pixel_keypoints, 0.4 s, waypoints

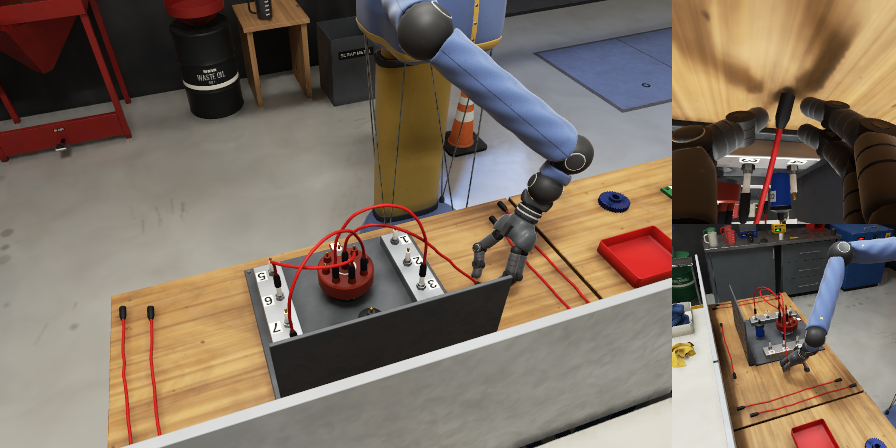R 377 135 1258, -43 84 33, 48 52 -71, 30, tips 0 -27 177, 15 26 178, -15 26 178. Base. Camera 1003, -4 -74 -67

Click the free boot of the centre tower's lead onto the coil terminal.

R670528506638577506652596506t500500500i500501500m500500500 B500500500
